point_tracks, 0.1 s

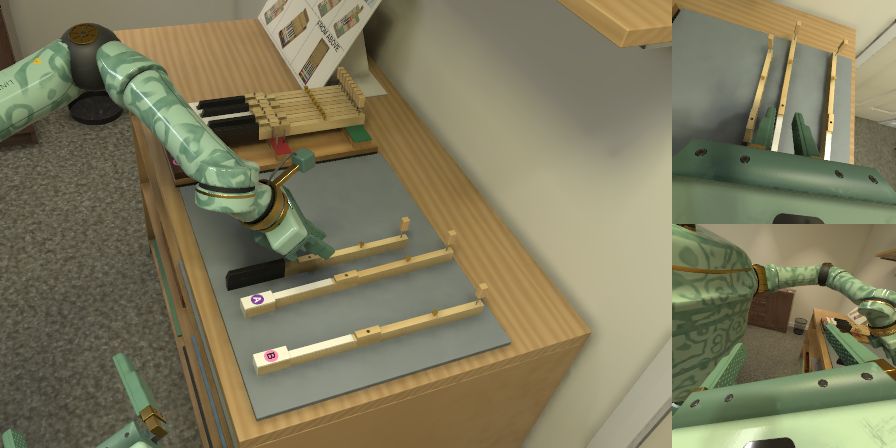R -254 174 614, -52 -58 63, 81 -57 15, 110. L -23 29 963, 55 38 74, 40 66 -63, 24. Base. Camera 814, 10 -72 -69
0: (107.6, 511.9, 0.538)
1: (10.0, 446.3, 0.604)
2: (128.3, 363.6, 0.624)
10: (269.9, 210.7, 0.874)
11: (325.5, 252.4, 0.949)
12: (314.3, 232.4, 0.977)
base: (0.000, 0.000, 0.000)

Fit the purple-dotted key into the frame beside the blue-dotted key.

0: (108.0, 512.1, 0.538)
1: (10.4, 446.5, 0.604)
2: (128.6, 363.7, 0.624)
10: (292.4, 214.6, 0.895)
11: (345.2, 255.1, 0.970)
12: (333.7, 235.4, 0.998)
